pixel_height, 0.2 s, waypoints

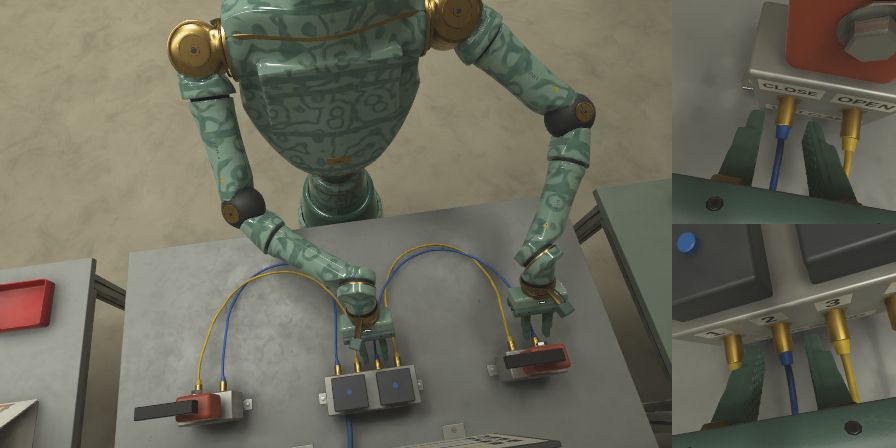R 41 1012 126, 19 81 -55, -98 14 -13, 33. L 405 1011 176, 16 79 -60, -99 10 -12, 32. Base. Camera 1083, -4 91 41, 100 5 0

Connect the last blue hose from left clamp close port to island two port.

R371344105500500500522 L536319106500500500523 B500500500
